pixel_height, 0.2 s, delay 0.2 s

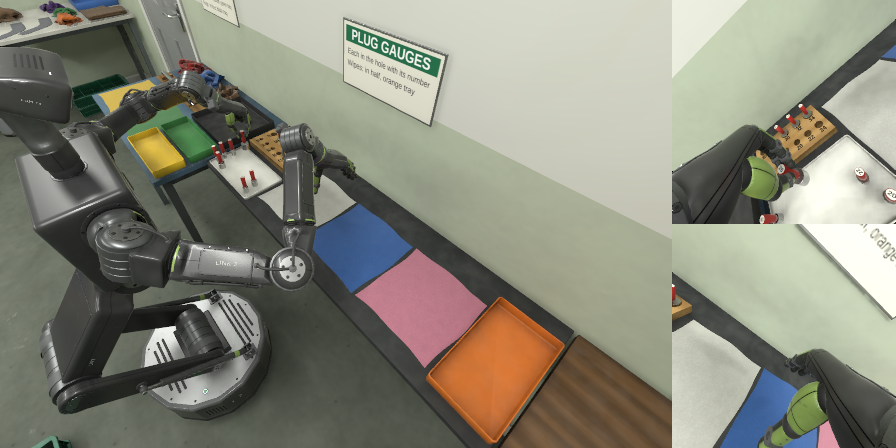R -23 616 701, 0 100 0, 77 0 64, 96, tips 15 -12 123, 21 106 124, 4 106 125, -13 107 122, -28 104 102. L -340 627 973, 0 100 -1, -81 0 -58, 5, tips 16 -36 124, 24 -54 125, 6 -59 126, -10 -43 56, -22 -42 51. Base. Camera 794, -1 75 66, 100 1 0

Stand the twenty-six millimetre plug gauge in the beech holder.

R330181178500500500500 L250122169500507500495t500484494i498506498m499510495r500501500l500500500
